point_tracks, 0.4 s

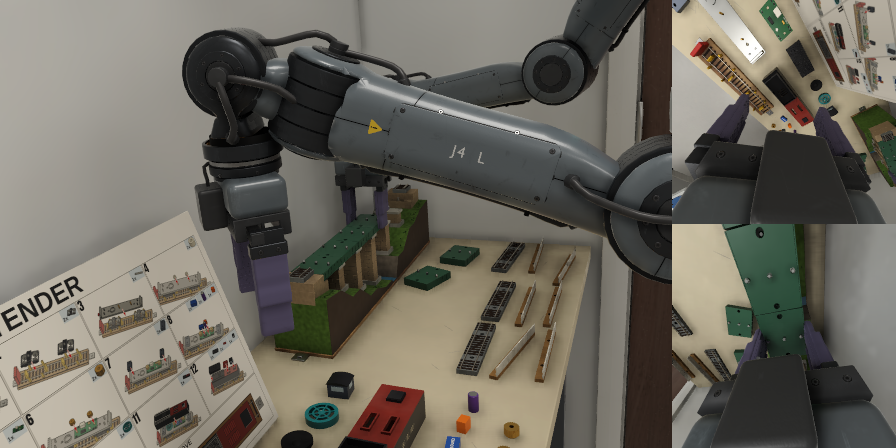R 59 -8 1268, 9 95 31, -91 -5 41, 53. L -68 69 623, 9 95 31, -31 -27 91, 94. Base. Camera 516, -9 -95 -31
0: (360.7, 157.7, 1.230)
1: (383.6, 219.8, 1.253)
2: (348.3, 218.1, 1.283)
10: (245.7, 172.2, 0.586)
11: (250.7, 275.7, 0.675)
12: (276.6, 320.7, 0.571)
base: (0.000, 0.000, 0.000)

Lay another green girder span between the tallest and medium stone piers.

0: (360.8, 157.8, 1.230)
1: (387.6, 220.1, 1.250)
2: (344.6, 218.0, 1.286)
10: (246.2, 172.3, 0.586)
11: (251.1, 275.7, 0.675)
12: (277.0, 320.7, 0.571)
